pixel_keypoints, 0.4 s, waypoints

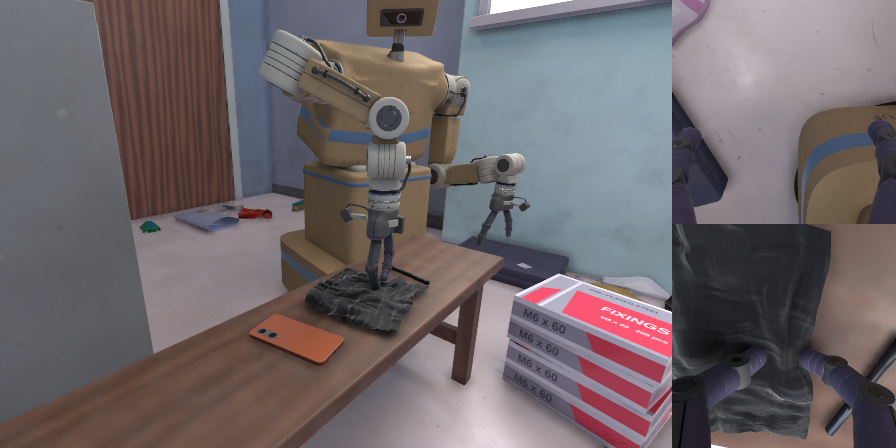R 89 109 705, 0 96 29, 46 -25 85, 25, tips 0 -22 146, 0 19 146. L 517 41 1147, -4 94 34, -85 15 -51, 126, tips 0 75 146, 0 -74 147. Camera 646, 1 -96 -29

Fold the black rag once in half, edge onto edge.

R546496502539588506546576499t500497501i500492500 L664465500
